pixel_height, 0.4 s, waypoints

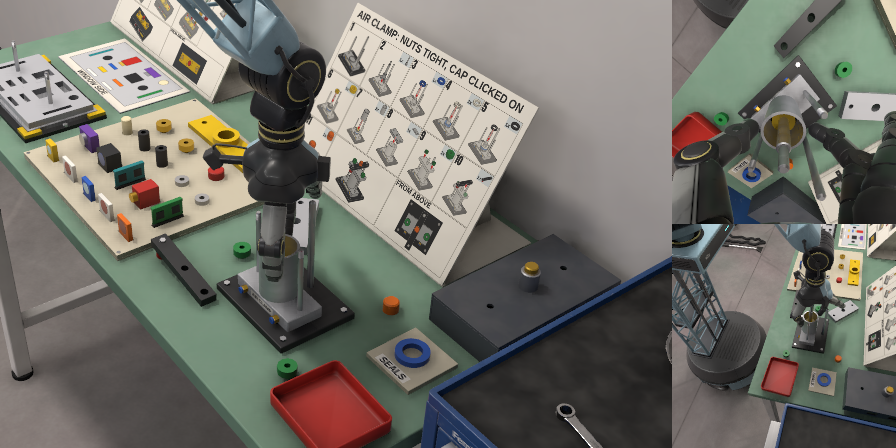R -46 869 1118, -1 100 0, 14 0 99, 67, tips 0 -46 175, 30 124 157, 0 44 178, -30 124 157. Base. Camera 981, 2 60 80, 100 -4 0

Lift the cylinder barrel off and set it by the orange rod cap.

R279246110500500500493t500505500i500500500m500495500r500500500 B500500500
